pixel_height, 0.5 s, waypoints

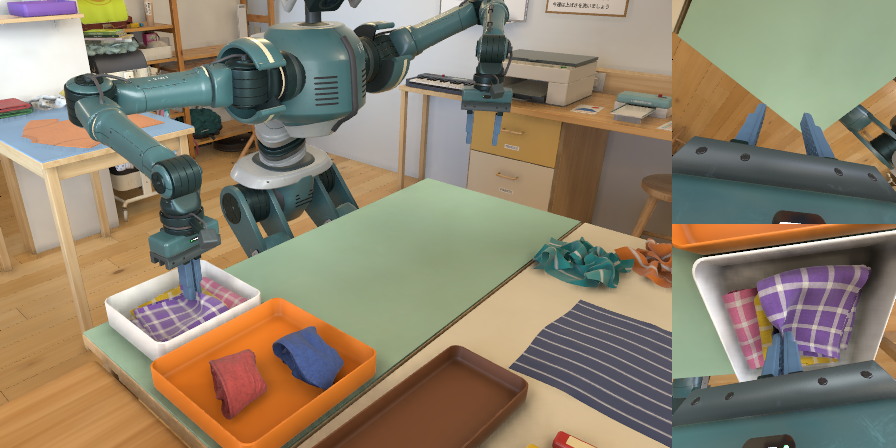R -252 516 835, 0 100 1, -60 0 -80, 3. L 346 396 1318, -1 100 0, -97 -1 24, 49. Base. Camera 565, 0 42 91, 100 1 0

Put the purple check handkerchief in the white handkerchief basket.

R191290050500496500503 B500500500
